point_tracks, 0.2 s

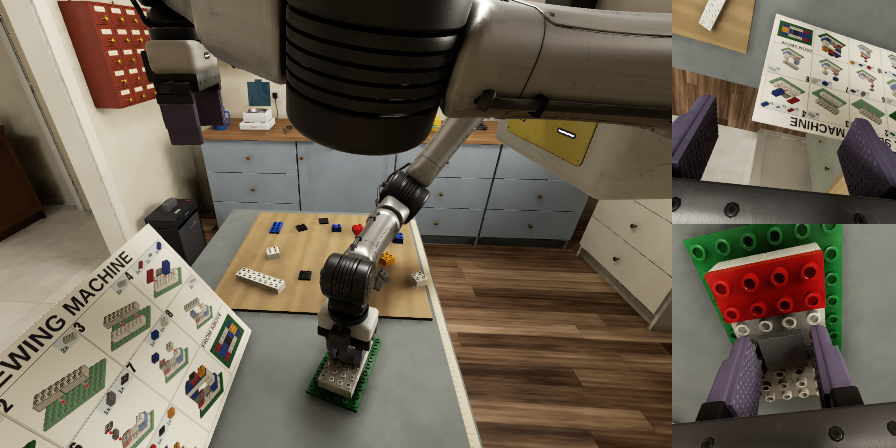R 21 237 603, 0 86 50, 92 19 -33, 40. L -191 -138 453, 0 87 50, 3 50 -86, 94. Base. Camera 549, 0 -87 -50
0: (347.4, 302.3, 0.543)
1: (331.5, 344.8, 0.613)
2: (361.6, 355.2, 0.593)
10: (177.6, 23.8, 0.393)
11: (183.6, 135.1, 0.403)
12: (211.0, 115.6, 0.502)
base: (0.000, 0.000, 0.000)

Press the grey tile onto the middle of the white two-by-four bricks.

0: (347.5, 299.2, 0.539)
1: (338.3, 344.6, 0.605)
2: (354.5, 350.2, 0.594)
10: (177.7, 23.9, 0.393)
11: (183.7, 135.2, 0.404)
12: (211.0, 115.7, 0.502)
